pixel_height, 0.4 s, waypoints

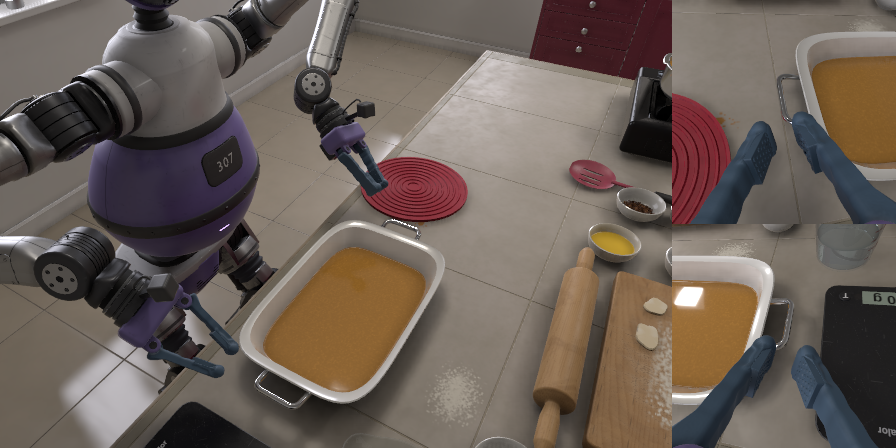R -151 563 398, 77 60 -21, -48 33 -81, 16. L 71 562 772, 56 61 -57, -48 -32 -82, 16. Camera 675, 0 65 76, 100 0 0

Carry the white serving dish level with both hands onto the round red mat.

R259388059500500501500 L393219060500500500500
